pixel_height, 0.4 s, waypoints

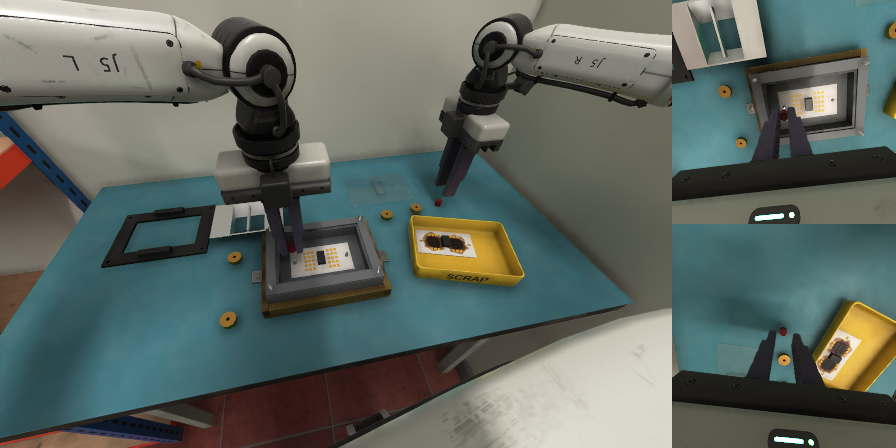R 239 348 441, 0 100 0, 18 0 -98, 27. L -74 328 260, 0 100 0, 98 0 18, 13. Base. Camera 407, 0 73 68, 100 0 0

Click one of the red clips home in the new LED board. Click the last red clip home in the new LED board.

R443188048500500500500 L291249065500500500487
